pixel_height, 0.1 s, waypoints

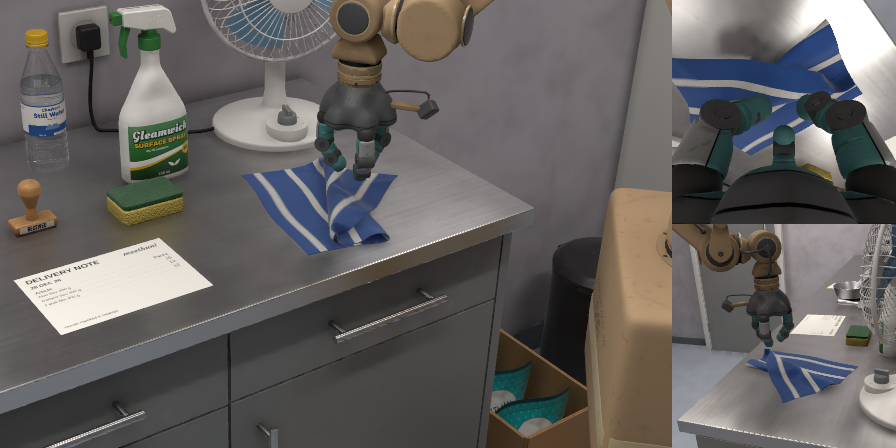R 51 676 1428, 0 100 -1, -73 0 -69, 26, tips 0 -23 120, 21 12 120, -21 12 120. Camera 770, 2 48 88, 100 -3 0

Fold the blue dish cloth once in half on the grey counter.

R362150097501485500501t500499499i501500500m500500500
